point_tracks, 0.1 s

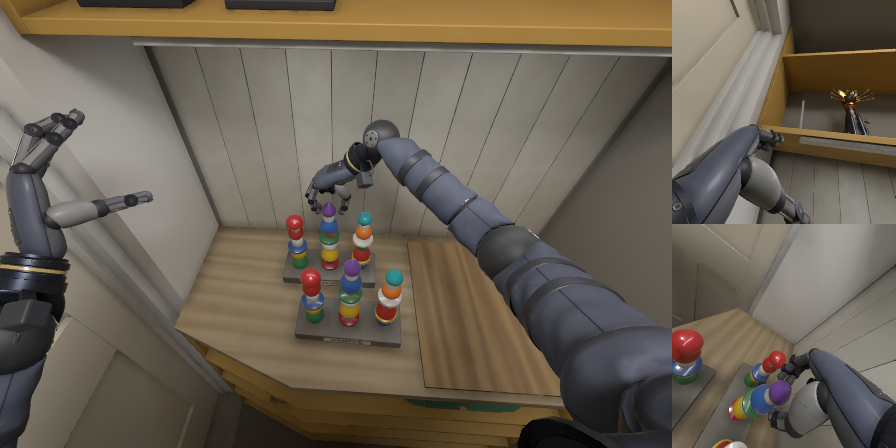R -16 -37 744, 1 68 73, -98 -13 13, 41, tips 15 19 124, 24 74 125, 6 75 125, -10 40 64, -21 39 59. L -293 -82 394, 49 -62 62, 48 78 40, 96, tips 15 12 123, 21 -106 124, 4 -106 125, -13 -107 122, -28 -104 102. Camera 787, 0 -68 -73
0: (327.4, 167.8, 0.656)
1: (340.8, 209.3, 0.740)
2: (316.4, 206.2, 0.748)
3: (0.015, 0.019, 0.124)
4: (0.024, 0.074, 0.125)
5: (0.006, 0.075, 0.125)
6: (-0.010, 0.040, 0.064)
7: (-0.021, 0.039, 0.059)
10: (0.6, 215.8, 0.320)
11: (141.6, 196.5, 0.417)
12: (71.6, 118.9, 0.371)
13: (0.015, 0.012, 0.123)
14: (0.021, -0.106, 0.124)
15: (0.004, -0.106, 0.125)
16: (-0.013, -0.107, 0.122)
17: (-0.028, -0.104, 0.102)

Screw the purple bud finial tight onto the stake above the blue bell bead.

0: (327.1, 167.5, 0.656)
1: (340.4, 206.2, 0.747)
2: (315.6, 208.5, 0.741)
6: (-0.010, 0.040, 0.066)
7: (-0.021, 0.039, 0.060)
10: (0.0, 215.9, 0.320)
11: (141.2, 196.6, 0.417)
12: (71.1, 119.0, 0.371)
